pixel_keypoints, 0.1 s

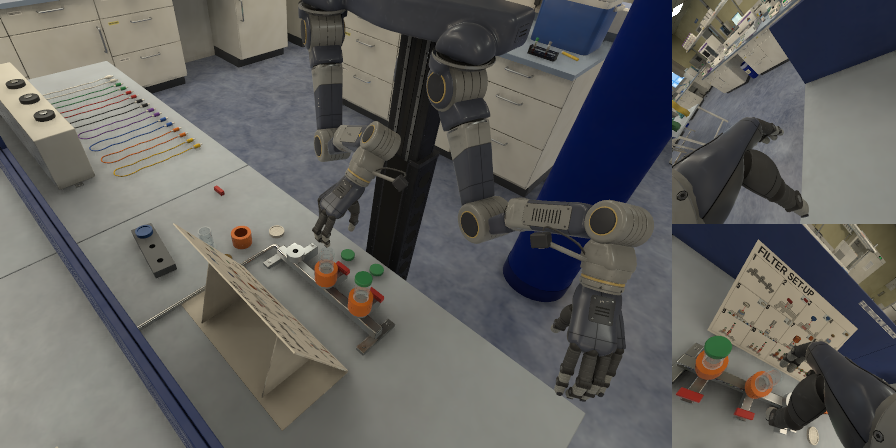R 6 23 974, -5 72 69, -79 39 -47, 63, tips 15 8 124, 24 86 125, 6 86 125, -10 40 66, -22 39 60. L 374 222 684, -4 73 68, 27 -65 71, 96, tips 15 12 123, 21 -106 124, 4 -106 125, -13 -107 122, -28 -104 102. Base. Camera 895, 4 -73 -68

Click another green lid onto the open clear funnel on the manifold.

R508452504517498506493523499t500500500i500500500m500500500r500500500l500500499 L755634500 B500500500
